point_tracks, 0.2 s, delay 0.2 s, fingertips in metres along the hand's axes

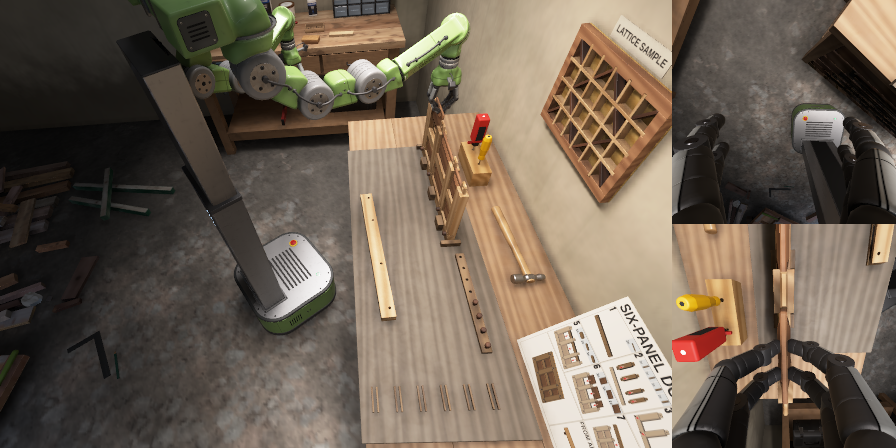R 367 -413 1182, 7 62 78, -100 6 4, 2, tips 18 -9 146, 18 9 146, -18 9 147, -18 -9 147. L -182 -627 1481, 7 62 78, 58 61 -54, 126, tips 18 74 147, 18 -74 147, -18 -74 147, -18 74 147. Base. Camera 989, -8 -62 -78
0: (445.6, 72.7, 1.088)
1: (442.4, 105.5, 1.182)
2: (436.1, 106.0, 1.183)
3 thumb: (0.018, -0.009, 0.146)
4 index: (0.018, 0.009, 0.146)
5 middle: (-0.018, 0.009, 0.147)
6 ring: (-0.018, -0.009, 0.147)
10: (288.7, 53.5, 1.387)
11: (302.5, 87.6, 1.442)
12: (285.4, 74.8, 1.520)
13 thumb: (0.018, 0.074, 0.147)
14 index: (0.018, -0.074, 0.147)
15 middle: (-0.018, -0.074, 0.147)
16 ring: (-0.018, 0.074, 0.147)
base: (0.000, 0.000, 0.000)

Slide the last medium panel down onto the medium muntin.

0: (443.2, 84.1, 1.118)
1: (440.1, 115.1, 1.212)
2: (434.5, 115.6, 1.213)
3 thumb: (0.018, 0.000, 0.142)
4 index: (0.018, -0.004, 0.139)
5 middle: (-0.018, -0.005, 0.141)
6 ring: (-0.018, 0.005, 0.141)
10: (288.8, 53.5, 1.387)
11: (302.5, 87.6, 1.442)
12: (285.4, 74.8, 1.520)
